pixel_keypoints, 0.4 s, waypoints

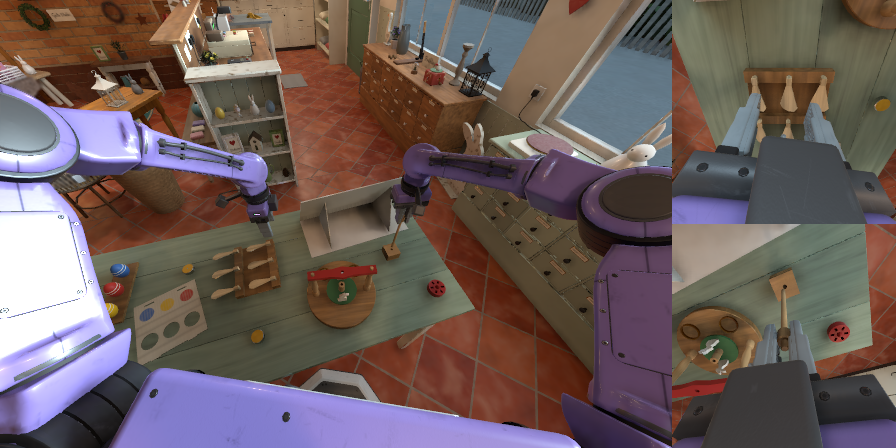R 204 -18 691, 0 62 78, 99 -9 6, 14. L -207 5 687, 0 62 78, 11 78 -62, 50. Base. Camera 1530, 0 -62 -78

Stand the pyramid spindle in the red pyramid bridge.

R545435264534490298541489300 L421459500 B500500500
